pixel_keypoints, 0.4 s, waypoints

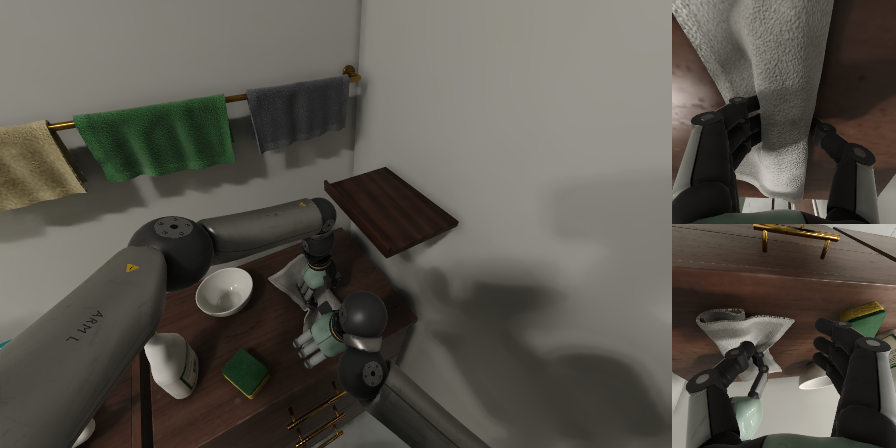R -36 264 628, -34 50 80, -75 36 -55, 69, tips 0 -44 145, 23 43 146, 0 43 146, -23 43 147. L -45 201 797, -2 71 70, 88 -33 35, 46, tips 0 35 145, 23 -30 147, 0 -29 146, -23 -29 146. Base. Head -8 42. Camera 706, 0 -74 -67

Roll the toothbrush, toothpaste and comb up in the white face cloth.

R502655500499653503467689497t500500500i500500500m500500500r500500500 L483565500492596497476607504t500496499i500504500m500503500r500503500
